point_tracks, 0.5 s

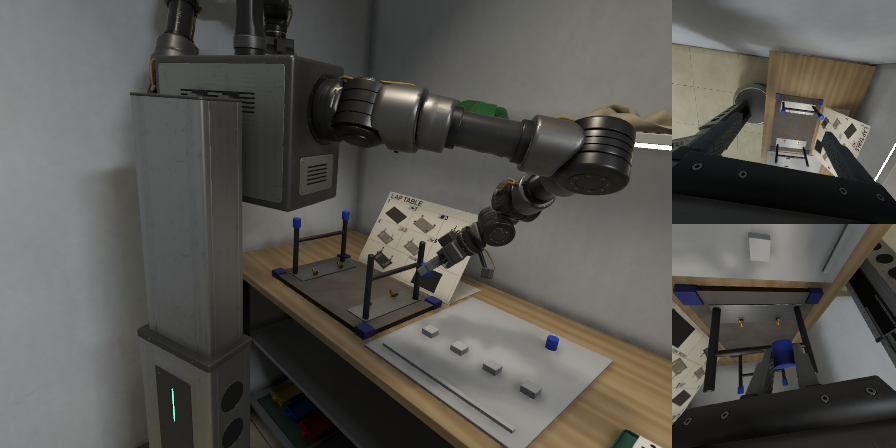R 229 114 1011, -65 53 54, -52 20 -83, 26. L -196 -463 1259, -7 96 28, 83 -10 55, 110. Base. Camera 573, 6 -96 -29
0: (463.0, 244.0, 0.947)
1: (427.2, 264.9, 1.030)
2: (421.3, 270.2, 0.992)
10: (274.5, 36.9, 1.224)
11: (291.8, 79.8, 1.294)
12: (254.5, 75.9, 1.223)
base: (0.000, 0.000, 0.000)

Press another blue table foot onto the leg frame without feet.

0: (416.3, 211.5, 0.999)
1: (379.2, 240.1, 1.028)
2: (380.4, 242.7, 1.009)
10: (274.5, 37.1, 1.225)
11: (291.8, 79.9, 1.295)
12: (254.5, 76.0, 1.224)
